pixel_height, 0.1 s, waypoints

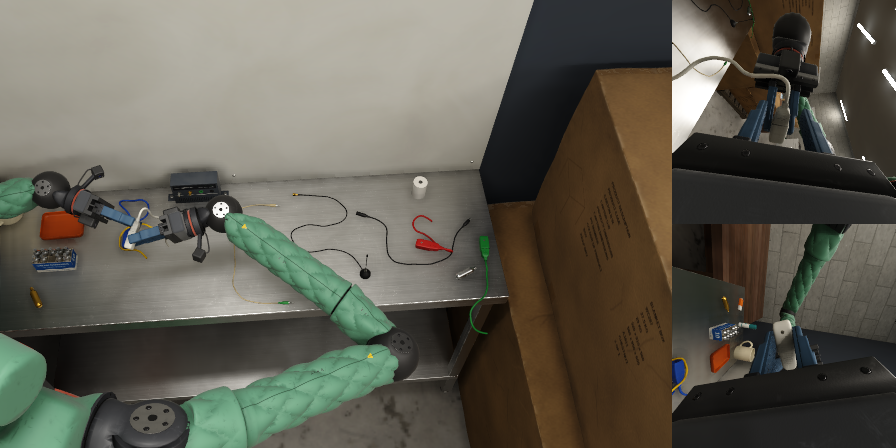R -438 1353 801, -95 10 -28, 0 -93 -36, 24. L -449 1338 838, 93 13 -34, -1 -92 -38, 46. Camera 1624, 1 85 53, 100 -2 0

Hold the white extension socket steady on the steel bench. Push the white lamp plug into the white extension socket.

R135239270500499499476 L126219287499501501500
